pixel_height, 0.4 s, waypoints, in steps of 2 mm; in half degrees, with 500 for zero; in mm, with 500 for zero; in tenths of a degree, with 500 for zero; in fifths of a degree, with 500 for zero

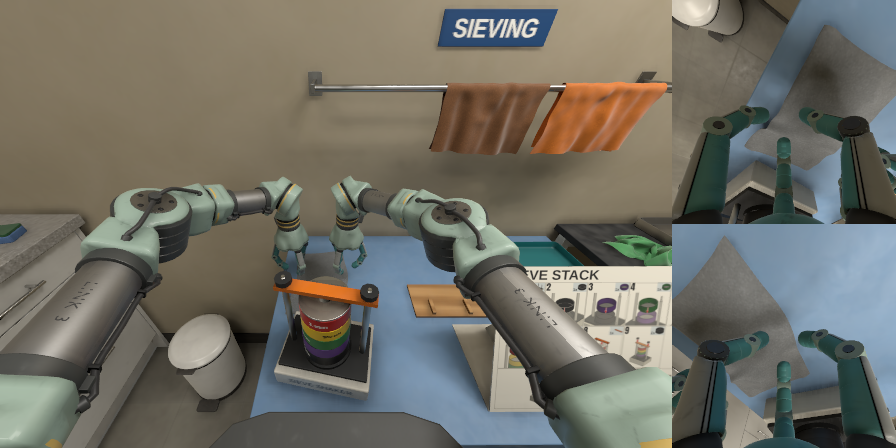R 28 533 521, -1 100 0, 53 0 -85, 39, tips 0 -28 147, 24 13 147, -24 14 146. L -122 532 518, 1 100 1, 47 -1 88, 40, tips 0 28 147, 24 -14 147, -24 -14 147. Base. Head 0 36. Camera 1402, 0 59 81, 100 0 0

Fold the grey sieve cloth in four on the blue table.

R343274407501497497500i500500500m500500500 L296276408500499502501t500500500i500500500m500500500 B500500500 E500499
